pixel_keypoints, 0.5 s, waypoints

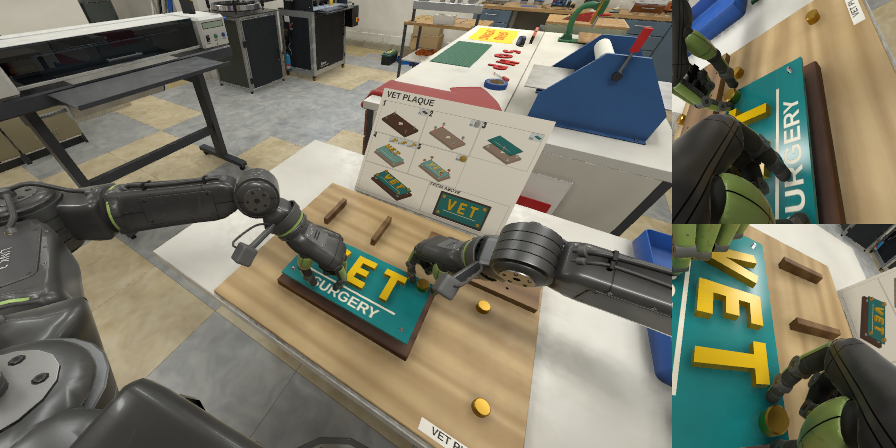R 173 115 537, 0 71 71, -45 -63 63, 13, tips 5 27 125, 26 65 126, 7 45 75, -10 41 67, -22 40 61. L -22 116 539, 1 71 71, -98 -15 16, 17, tips 15 -24 124, 15 -70 125, 6 -43 74, -10 -40 66, -21 -39 59. Base. Camera 531, 0 -71 -70

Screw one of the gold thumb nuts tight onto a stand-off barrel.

R603525502590592509583580494t504515499i499485498m500500500r500500500l500500500 L485534520476589517498596515t500504501i499490501m500500500r500500500l500500500 B500500500
